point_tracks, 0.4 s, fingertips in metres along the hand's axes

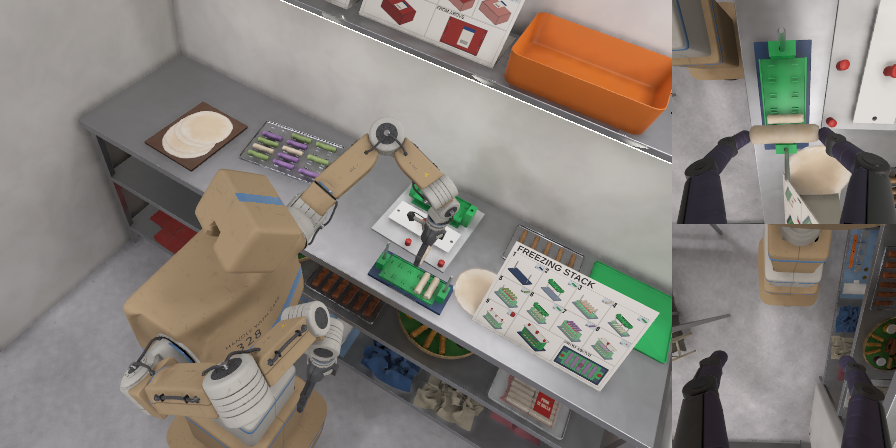R -43 377 1200, -9 62 78, 53 -63 57, 126, tips 0 -74 146, 0 74 147. L 271 90 1549, -10 62 78, 53 -63 57, 76, tips 0 47 146, 0 -46 147. Base. Camera 1414, 9 -62 -78
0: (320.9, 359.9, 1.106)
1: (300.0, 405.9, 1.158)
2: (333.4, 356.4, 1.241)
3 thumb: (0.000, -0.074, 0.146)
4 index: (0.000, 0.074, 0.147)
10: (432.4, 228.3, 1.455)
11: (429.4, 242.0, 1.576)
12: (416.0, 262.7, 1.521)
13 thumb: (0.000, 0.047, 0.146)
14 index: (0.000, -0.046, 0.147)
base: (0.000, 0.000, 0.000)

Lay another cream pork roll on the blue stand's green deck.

0: (320.7, 359.6, 1.106)
1: (299.8, 405.7, 1.158)
2: (333.2, 356.3, 1.241)
10: (427.7, 237.7, 1.494)
11: (424.1, 251.9, 1.611)
12: (413.0, 269.2, 1.564)
13 thumb: (0.000, 0.045, 0.146)
14 index: (0.000, -0.041, 0.147)
